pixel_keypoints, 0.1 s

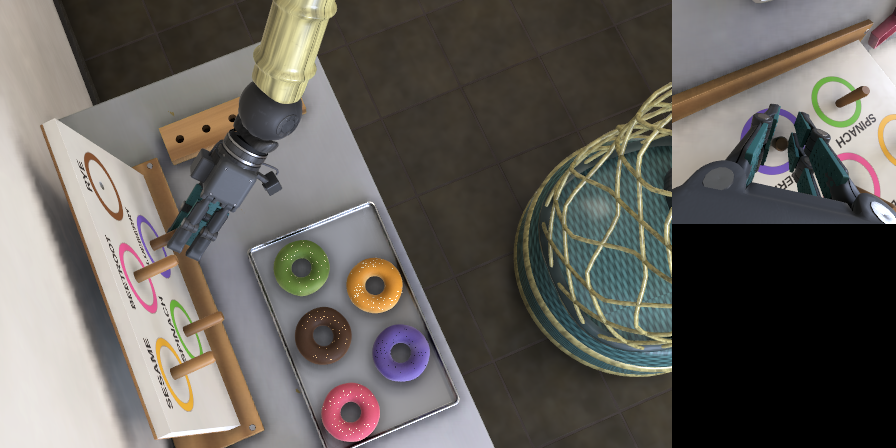R -213 20 1350, -54 77 35, 16 50 -85, 23. Camera 1428, 0 -25 -97

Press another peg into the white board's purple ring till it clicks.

R395421500352506501354531498
